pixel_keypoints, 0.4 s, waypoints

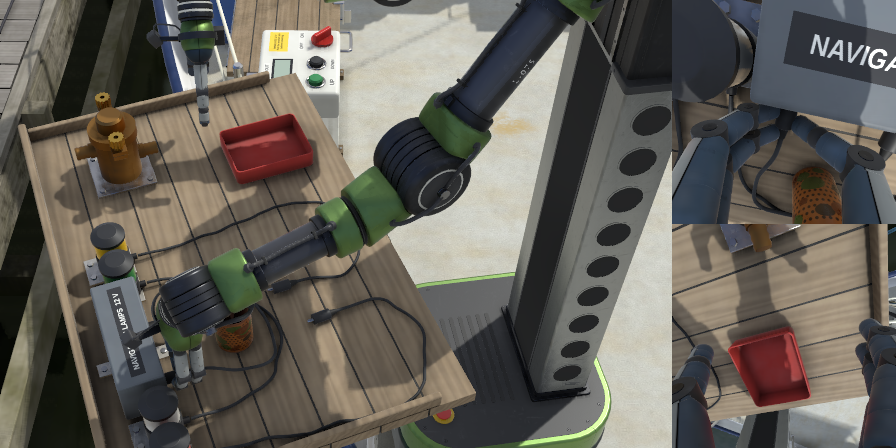R -243 -237 1686, -5 71 70, -17 -70 69, 126, tips 0 -75 146, 12 74 147, -12 74 147. L -231 219 1400, -8 74 67, -47 -62 63, 9, tips 0 15 144, 12 -12 147, -12 -10 146. Base. Camera 1241, 0 -66 -75

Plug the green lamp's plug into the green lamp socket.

R362218501368340501363267501 L343631494338688503354735486t500519501i500480499m500478500 B500500500
